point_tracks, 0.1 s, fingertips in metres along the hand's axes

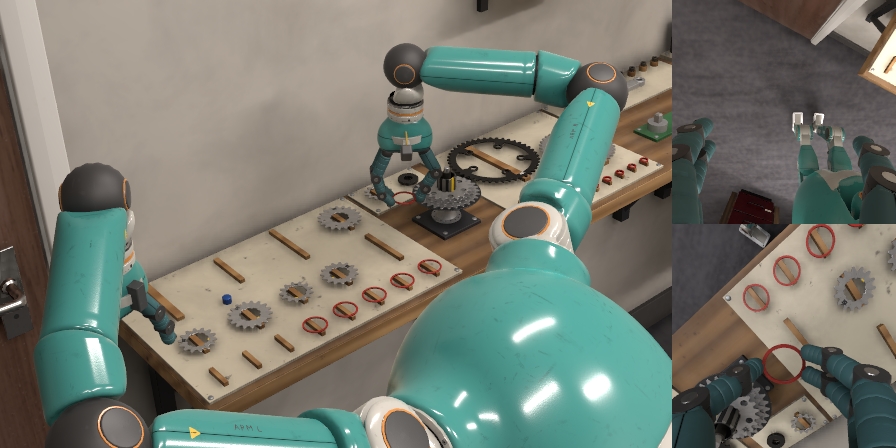R 115 -51 1848, 2 85 52, -100 3 -2, 34, tips 0 -28 145, 12 23 147, -12 23 147. L -241 169 1266, 5 84 53, 50 -48 72, 126, tips 0 75 145, 12 -74 147, -12 -74 147. Base. Camera 1913, -5 -84 -53
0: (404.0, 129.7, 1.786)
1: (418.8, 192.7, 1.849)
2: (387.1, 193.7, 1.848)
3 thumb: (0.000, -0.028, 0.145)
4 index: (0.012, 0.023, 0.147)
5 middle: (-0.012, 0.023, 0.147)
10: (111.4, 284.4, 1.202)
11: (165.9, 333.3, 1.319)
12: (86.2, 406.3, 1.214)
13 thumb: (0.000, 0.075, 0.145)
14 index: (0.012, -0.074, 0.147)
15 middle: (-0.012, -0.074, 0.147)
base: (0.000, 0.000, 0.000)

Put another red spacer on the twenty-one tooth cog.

0: (421.5, 110.2, 1.811)
1: (431.3, 173.1, 1.873)
2: (408.6, 173.8, 1.873)
3 thumb: (0.000, -0.020, 0.143)
4 index: (0.012, 0.019, 0.146)
5 middle: (-0.012, 0.018, 0.146)
10: (111.5, 284.3, 1.202)
11: (165.9, 333.3, 1.319)
12: (86.2, 406.3, 1.214)
